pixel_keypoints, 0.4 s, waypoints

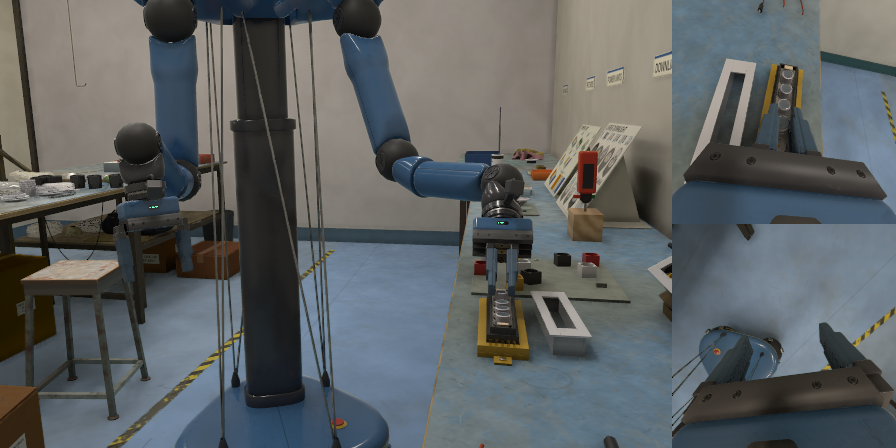R -310 80 1019, 16 99 0, -79 12 -60, 94. L 260 96 915, -18 75 -63, -97 -3 25, 19. Base. Camera 330, -2 -98 -19

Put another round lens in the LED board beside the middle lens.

L664508501653593500675595502 B500500500
